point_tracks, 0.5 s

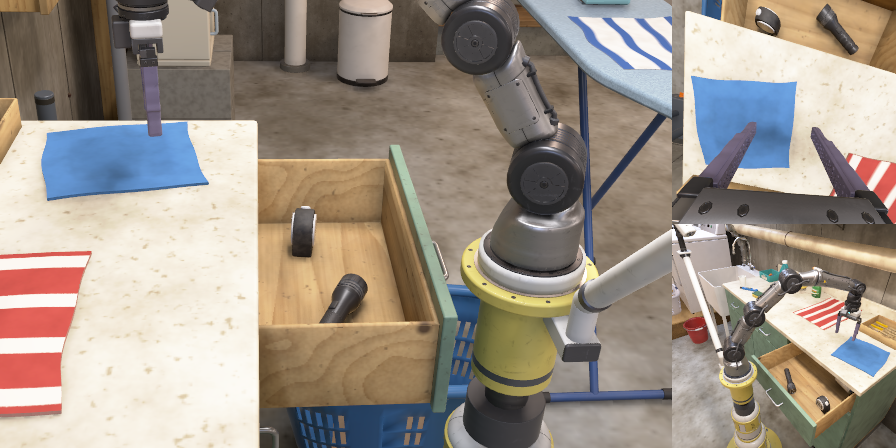R -251 -151 1156, -3 86 51, 25 50 -83, 80. Camera 1473, 4 -86 -51
0: (144.1, 26.5, 1.095)
1: (149.2, 98.9, 1.197)
2: (154.0, 127.3, 1.114)

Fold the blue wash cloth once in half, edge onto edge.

0: (141.2, 20.0, 1.171)
1: (145.0, 88.4, 1.273)
2: (151.3, 114.5, 1.191)
